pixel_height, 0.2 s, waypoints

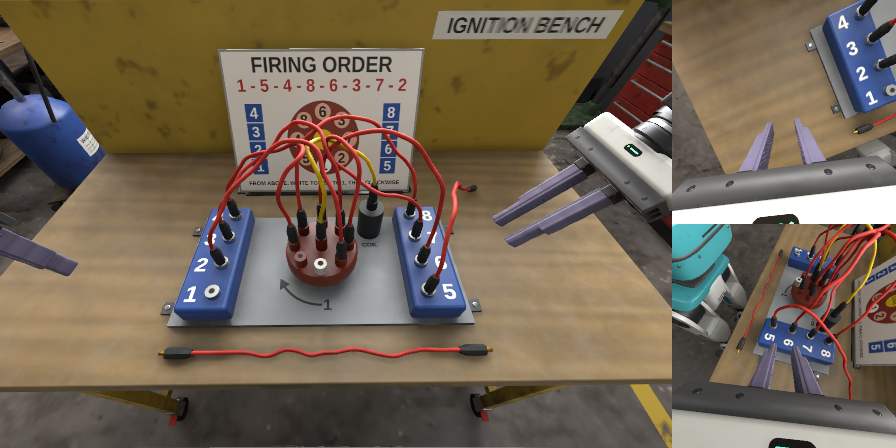R 259 318 258, -60 80 -4, -14 -6 99, 27. L -446 370 231, 4 98 17, 97 0 -25, 39. Base. Head 0 50. Camera 491, 0 77 64, 100 0 0

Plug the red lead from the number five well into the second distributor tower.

R536194207506487480500 L051262120500499500500 E498497
